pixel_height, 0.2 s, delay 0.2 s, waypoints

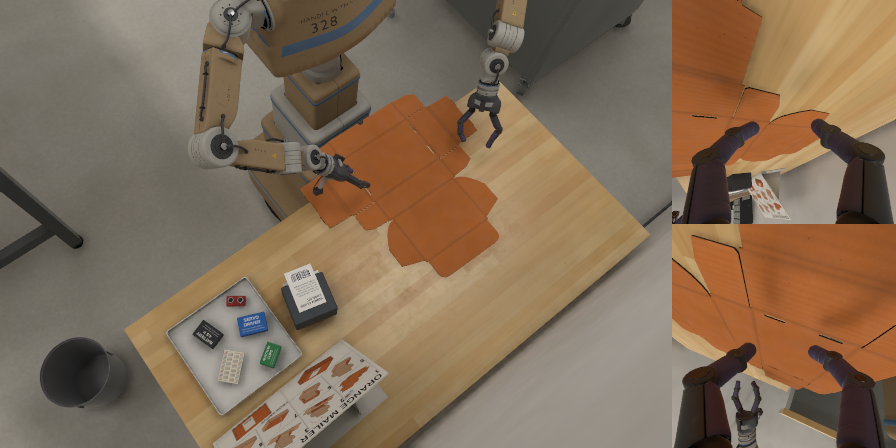R 100 1555 721, 61 78 14, -60 34 73, 59, tips 0 -40 146, 0 36 147. L 450 1540 837, -6 81 -59, 91 -19 -36, 58, tips 0 39 146, 0 -36 146. Base. Camera 1613, 2 94 35, 100 -3 0

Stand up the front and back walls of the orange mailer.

R356161038526474488488t500509499i500490498 L476143069491469549483t500493500i500507499 B500501500
